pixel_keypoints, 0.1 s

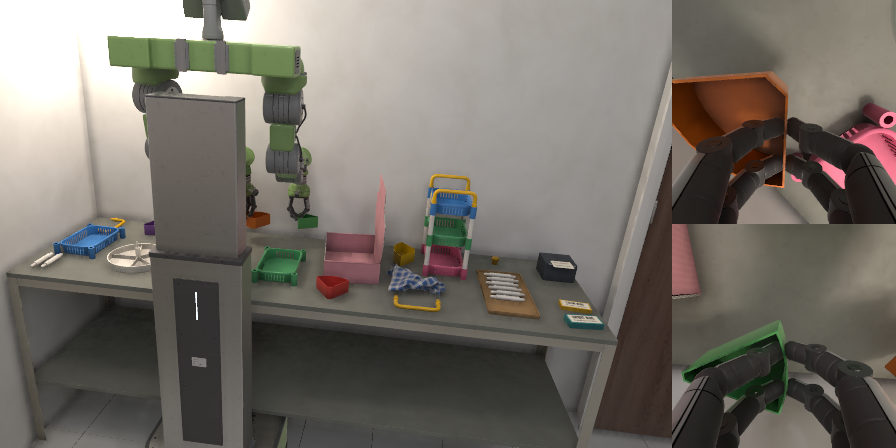R -160 -33 2193, -6 93 36, -100 -6 0, 0, tips 18 -6 146, 18 7 146, -18 7 146, -18 -7 146. L -390 -35 2190, -5 93 36, -70 22 -68, 0, tips 18 7 146, 18 -6 146, -18 -6 146, -18 7 146. Base. Camera 1635, 5 -93 -35

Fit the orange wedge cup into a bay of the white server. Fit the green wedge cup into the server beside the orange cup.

R459442489461483490456483487t500516491i500477487m500478488r500522488 L408438495405479496410478494t500484492i500523487m500524487r500476487 B500500500
